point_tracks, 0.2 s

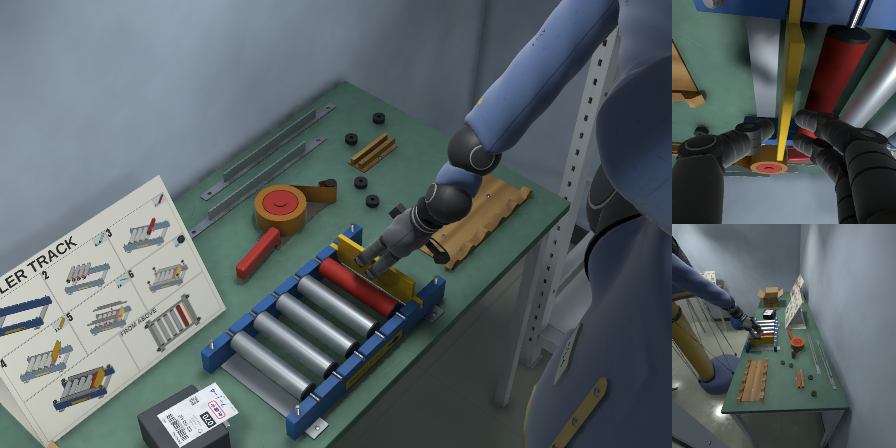R 79 61 1823, -42 38 82, -64 53 -57, 22, tips 0 -23 176, 15 21 178, -15 21 178. Base. Camera 1460, 1 -70 -72
0: (407.0, 231.5, 1.724)
1: (383.4, 249.2, 1.835)
2: (370.0, 261.2, 1.811)
3: (0.000, -0.023, 0.176)
4: (0.015, 0.021, 0.178)
5: (-0.015, 0.021, 0.178)
base: (0.000, 0.000, 0.000)

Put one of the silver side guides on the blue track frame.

0: (401.6, 216.9, 1.715)
1: (377.4, 236.3, 1.824)
2: (365.7, 247.2, 1.803)
3: (0.000, -0.022, 0.175)
4: (0.015, 0.020, 0.178)
5: (-0.015, 0.019, 0.177)
